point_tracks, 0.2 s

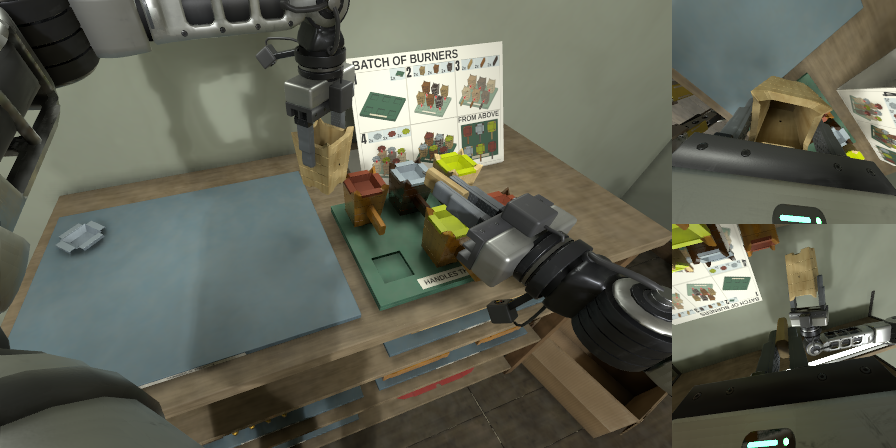R 144 -43 389, -50 -61 61, -86 35 -36, 13. L -21 -129 521, 0 70 71, 56 -59 58, 71. Base. Head 26 45. Camera 1338, 0 -71 -71
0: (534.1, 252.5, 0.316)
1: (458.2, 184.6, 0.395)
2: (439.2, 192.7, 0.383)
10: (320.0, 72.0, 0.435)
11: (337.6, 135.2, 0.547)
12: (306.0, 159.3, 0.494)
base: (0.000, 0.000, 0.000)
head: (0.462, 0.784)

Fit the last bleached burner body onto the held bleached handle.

0: (534.2, 252.6, 0.316)
1: (454.7, 186.2, 0.392)
2: (443.0, 191.2, 0.385)
10: (361.2, 56.0, 0.398)
11: (374.7, 131.2, 0.502)
12: (337.4, 148.8, 0.464)
